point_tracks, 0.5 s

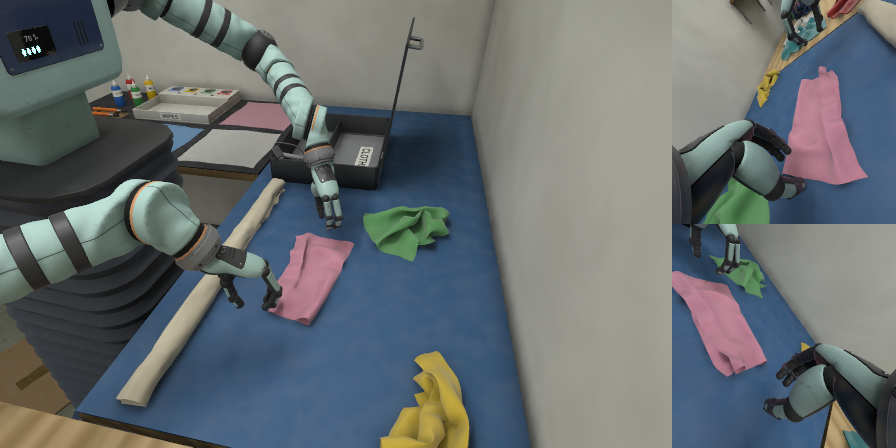R -127 117 596, 2 81 58, 100 -5 4, 27, tips 13 20 104, 18 60 105, 4 60 105. L -21 -10 826, 1 83 56, -44 -50 75, 33, tips 13 -17 104, 18 -62 105, 3 -62 105. Base. Camera 527, 0 -81 -58
0: (239.0, 237.1, 0.526)
1: (235.7, 300.8, 0.595)
2: (267.1, 298.9, 0.597)
3: (0.013, 0.020, 0.104)
4: (0.018, 0.060, 0.105)
5: (0.004, 0.060, 0.105)
10: (323.5, 166.4, 0.759)
11: (319.9, 212.3, 0.846)
12: (330.4, 224.7, 0.806)
13: (0.013, -0.017, 0.104)
14: (0.018, -0.062, 0.105)
15: (0.003, -0.062, 0.105)
base: (0.000, 0.000, 0.000)

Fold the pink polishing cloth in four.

0: (258.2, 232.5, 0.564)
1: (254.0, 291.9, 0.635)
2: (282.6, 292.2, 0.633)
3: (0.013, 0.019, 0.104)
4: (0.018, 0.059, 0.105)
5: (0.003, 0.060, 0.105)
10: (320.3, 169.8, 0.753)
11: (314.0, 217.0, 0.836)
12: (331.7, 226.3, 0.806)
13: (0.013, -0.016, 0.104)
14: (0.018, -0.061, 0.105)
